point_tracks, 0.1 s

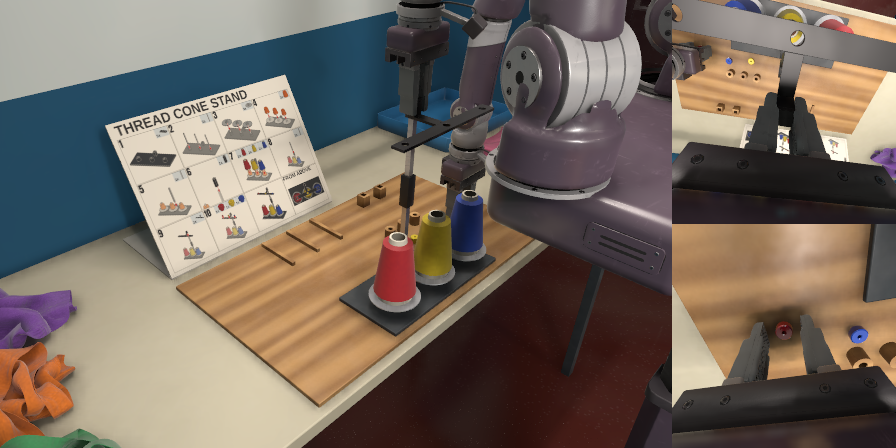R 264 -30 1229, 0 85 53, -70 38 -60, 36. L 124 -191 908, 1 85 53, -71 38 -60, 17. Base. Camera 656, 0 -85 -53
0: (464.2, 158.4, 1.166)
1: (465.2, 204.5, 1.246)
2: (450.2, 214.0, 1.212)
10: (418.2, 25.4, 0.845)
11: (405.4, 106.2, 0.897)
12: (420.1, 100.3, 0.919)
base: (0.000, 0.000, 0.000)

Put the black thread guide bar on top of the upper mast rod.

0: (464.2, 158.5, 1.166)
1: (461.9, 206.6, 1.238)
2: (453.6, 211.9, 1.219)
10: (417.6, 25.9, 0.845)
11: (400.9, 108.3, 0.891)
12: (423.2, 99.3, 0.925)
